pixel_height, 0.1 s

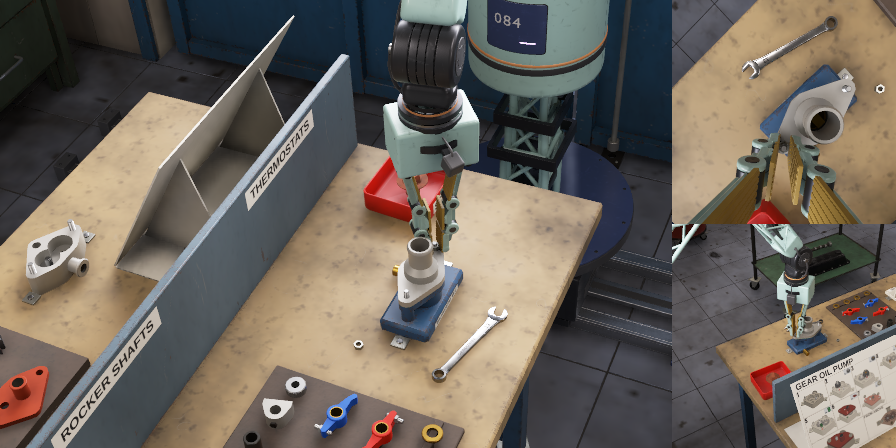R 47 1199 1232, 0 100 0, -98 0 -21, 12. Camera 1296, -6 68 73, 100 9 0

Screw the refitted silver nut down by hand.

R433236098500532500515
